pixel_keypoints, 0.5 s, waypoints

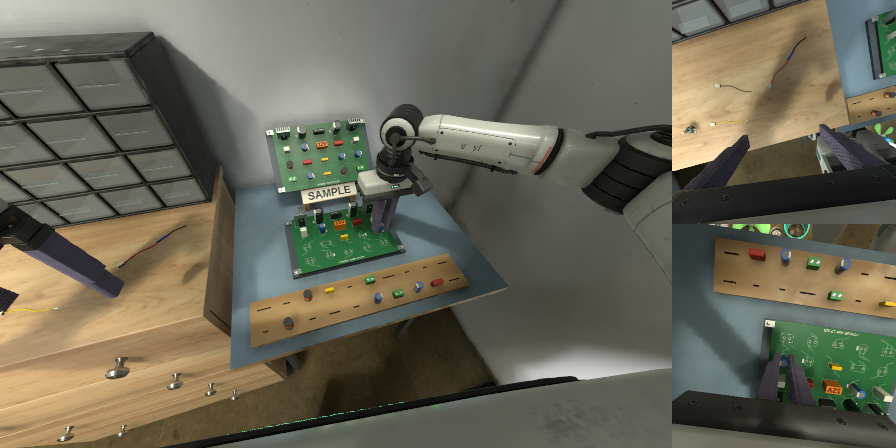R 114 6 576, 1 66 75, -97 20 -17, 14. L -383 94 307, 0 66 75, 99 -10 9, 128. Base. Head -8 49. Camera 1330, 0 -66 -75

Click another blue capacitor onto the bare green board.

R550457522546507517539509521 L122522501280590500163612502 B500500500
